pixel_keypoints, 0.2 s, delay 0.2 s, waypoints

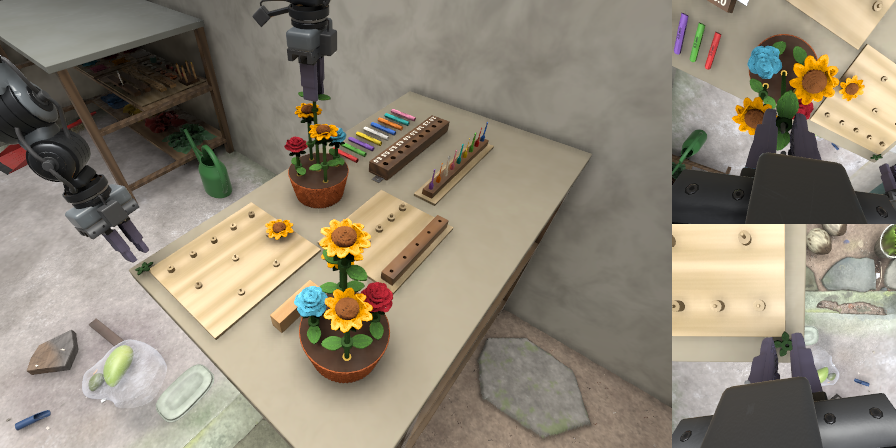R -387 52 711, 26 78 57, -52 61 -59, 17. L -44 -263 733, 1 70 71, -39 66 -64, 17. Base. Camera 601, -2 -70 -71

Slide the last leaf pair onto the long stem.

R267476518312539516297558516 L473211510474312512481302506 B500500500
